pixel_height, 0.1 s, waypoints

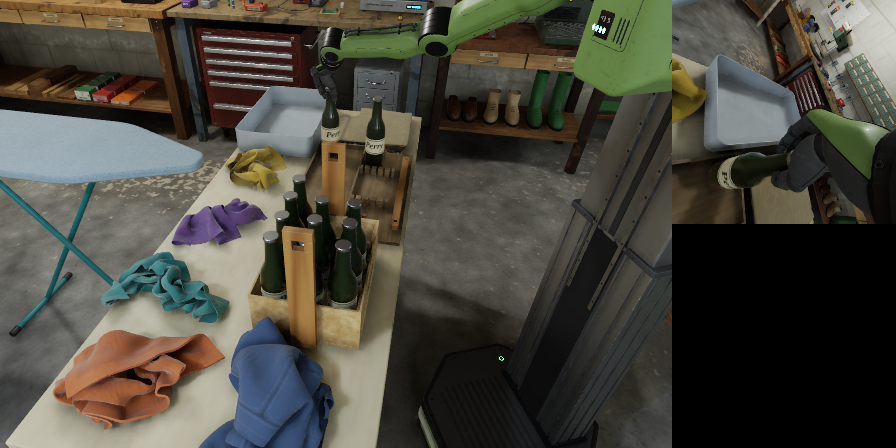R -15 557 1367, 29 94 19, -55 0 83, 25, tips 15 26 125, 24 66 126, 6 65 126, -10 40 66. Base. Camera 773, 0 61 79, 100 -1 0

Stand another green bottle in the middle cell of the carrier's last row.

R329094216500501500482t503527490i498487495m499489494r500500497 B500500500
